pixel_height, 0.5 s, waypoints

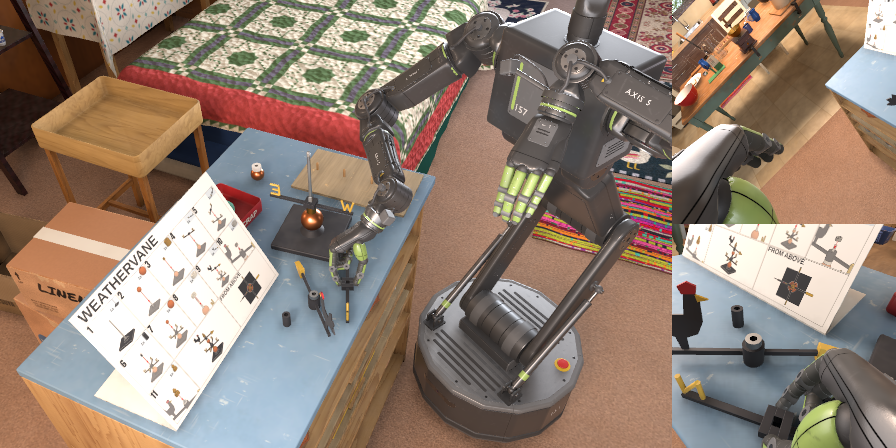R 15 1043 908, 0 87 -49, -100 1 3, 12, tips 15 27 124, 16 64 125, 7 44 69, -10 40 61, -21 40 55. L 299 669 777, 0 100 0, 59 0 81, 96, tips 15 12 123, 21 -106 124, 4 -106 125, -13 -107 122, -28 -104 102. Base. Camera 1059, -1 69 72, 100 1 0

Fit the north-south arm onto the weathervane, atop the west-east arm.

R345271042500500500488t502523493i503478492m500500496r500501496l500500497 L515192389 B500500500
